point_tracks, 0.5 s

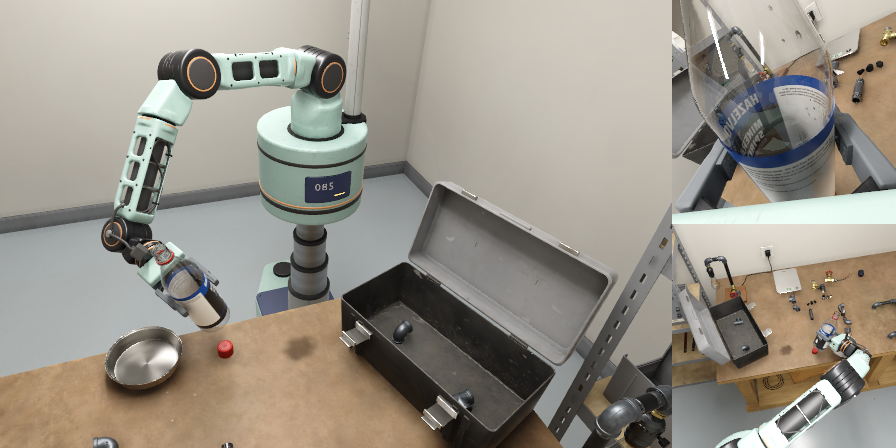R -263 139 908, 77 49 -40, -62 69 -36, 69. Camera 843, 5 -81 -58
0: (158.9, 262.5, 0.956)
1: (214.7, 278.1, 0.924)
2: (180.7, 312.9, 0.892)

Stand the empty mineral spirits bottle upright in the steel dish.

0: (122.5, 266.2, 0.955)
1: (162.4, 300.9, 0.903)
2: (115.6, 320.7, 0.870)
